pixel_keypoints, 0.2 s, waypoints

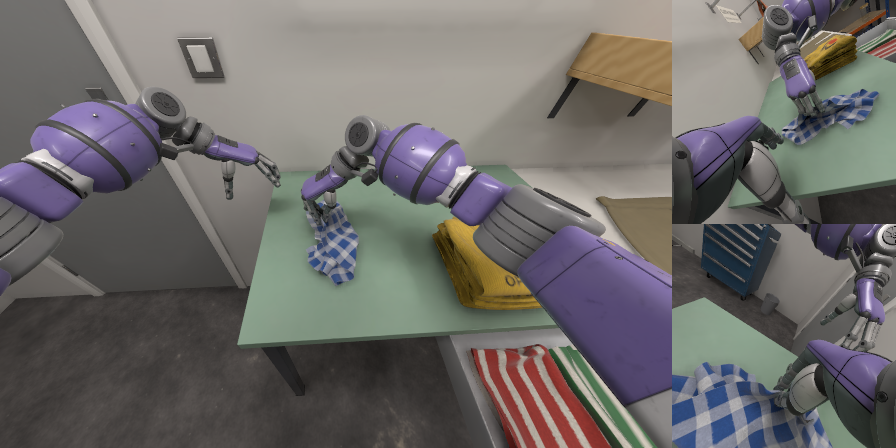R -36 -14 554, 4 71 70, -100 2 3, 0, tips 15 40 124, 22 52 126, 3 50 126, -13 47 121. L -207 -89 562, 7 69 72, -93 31 -21, 96, tips 15 12 123, 21 -106 124, 4 -106 125, -12 -107 121. Base. Head 0 45. Camera 1250, 0 -71 -71

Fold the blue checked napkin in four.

R489412469t505534481i496476488m502489494r500500500 L398378500394455500440436499t500500500i500500500m500500500r500500500 B500500500 E499498
